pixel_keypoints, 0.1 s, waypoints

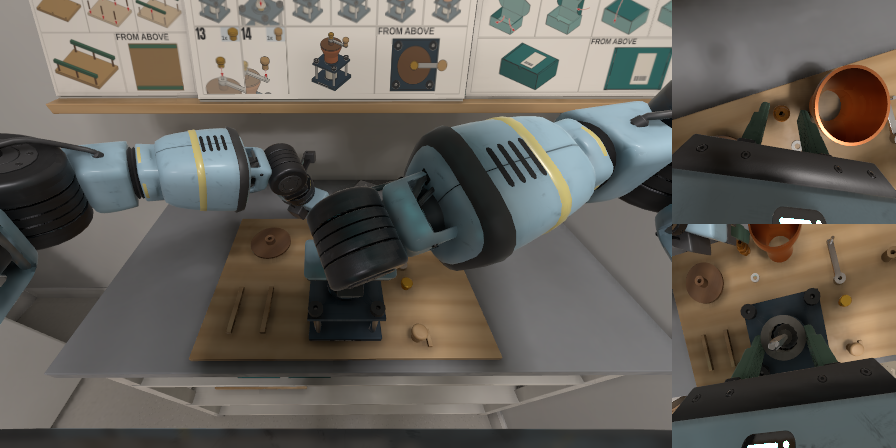R 18 79 405, 0 31 95, 100 0 0, 55. L -48 -24 623, 22 35 91, 87 35 -35, 40. Base. Head 0 46. Camera 1351, 0 -70 -72

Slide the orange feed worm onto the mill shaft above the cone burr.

R512559534490575524527575525 L465470544485501548478497525 B500500500 E500499
